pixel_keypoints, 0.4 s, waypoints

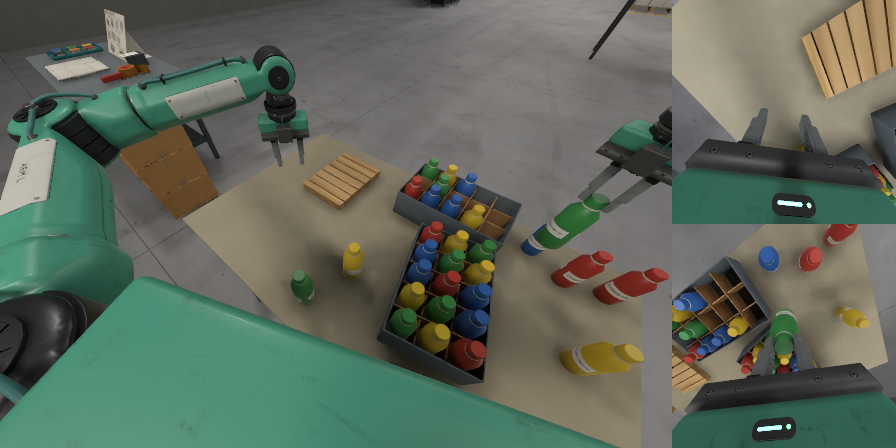R 482 -45 410, 0 63 78, 49 68 -55, 28. L -123 -174 607, 0 62 79, 99 -14 11, 48. Base. Head 18 51. Camera 589, 0 -62 -78

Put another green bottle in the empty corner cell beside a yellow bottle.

R759340650702422599712431638 L446337499 B500500500 E499500
